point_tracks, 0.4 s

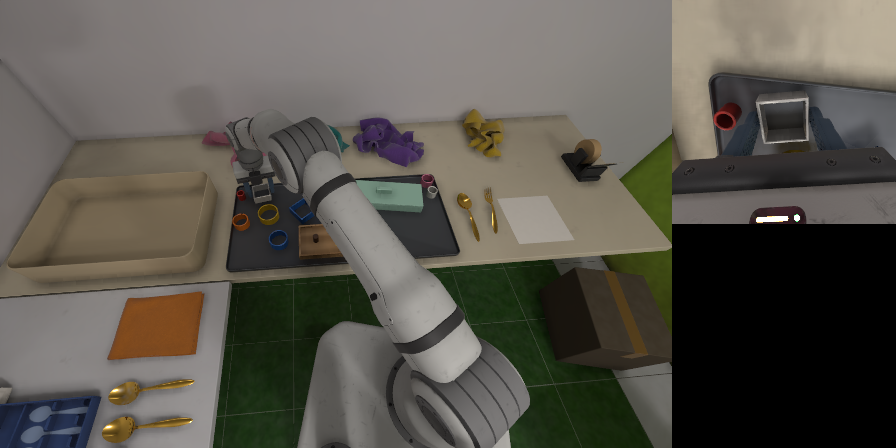R -239 -107 950, 0 55 83, 96 -23 15, 58. Camera 1559, 0 -56 -83
0: (251.4, 162.5, 0.851)
1: (247.9, 192.2, 0.944)
2: (272.2, 187.1, 0.956)

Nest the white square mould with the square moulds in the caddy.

0: (251.6, 161.5, 0.846)
1: (250.6, 191.0, 0.941)
2: (270.1, 186.9, 0.951)
